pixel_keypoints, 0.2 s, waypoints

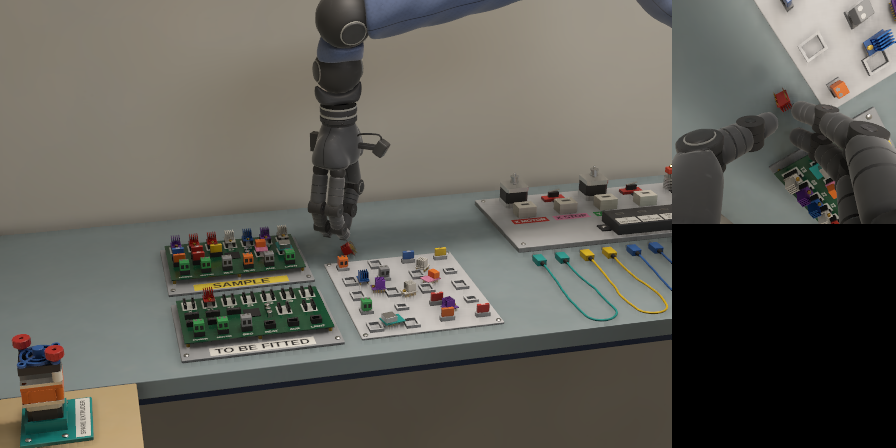R 7 -2 1863, 1 92 40, -44 36 -82, 12, tips 0 -18 177, 15 17 178, -15 17 178. Base. Camera 774, -1 -92 -39

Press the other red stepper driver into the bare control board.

R502398501508493502498505499t500500500i500500500m500501500 B500500500
